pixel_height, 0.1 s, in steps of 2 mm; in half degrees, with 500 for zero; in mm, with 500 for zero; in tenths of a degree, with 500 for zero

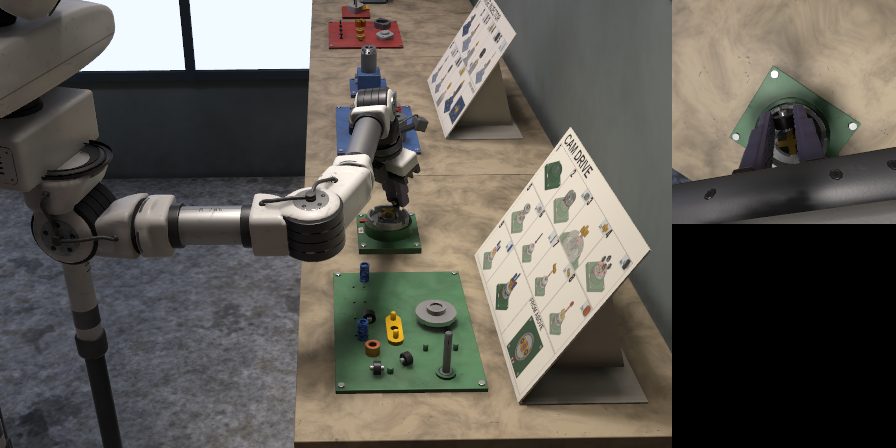R 115 777 1504, 22 95 24, 72 1 -69, 21. Base. Camera 1734, 0 49 87, 100 1 0

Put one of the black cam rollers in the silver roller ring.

R396197477500500500494 B500500500
